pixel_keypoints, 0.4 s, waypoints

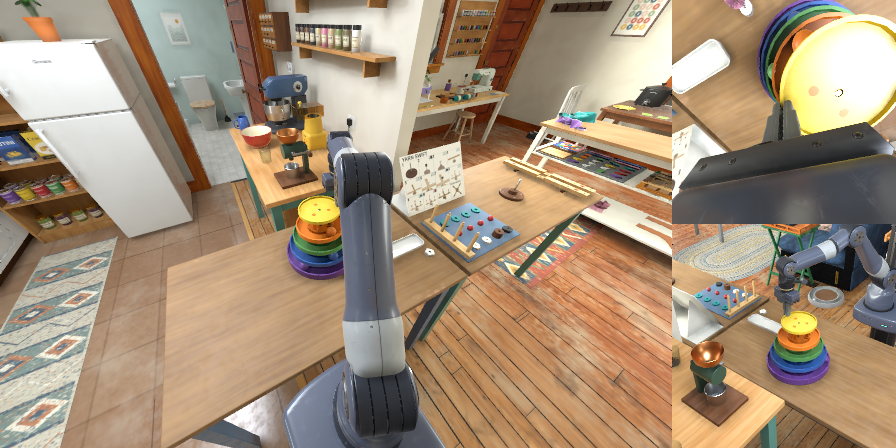R 11 -79 831, 0 75 67, -95 21 -24, 3. Base. Head -30 42. Camera 749, 0 -74 -67

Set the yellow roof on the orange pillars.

R502427506504469504501470507 B500500500
